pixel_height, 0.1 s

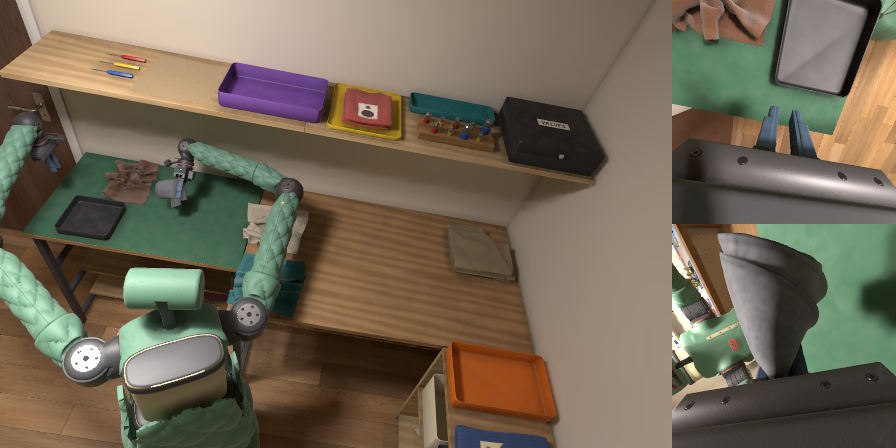R -474 1396 1365, -8 65 -76, 6 76 65, 9. L -970 1333 1395, 17 98 -2, -10 0 -100, 16. Base. Camera 1547, 11 73 68, 99 -15 0

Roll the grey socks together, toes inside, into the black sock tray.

R171195151504500499498 L054166213 B500500500
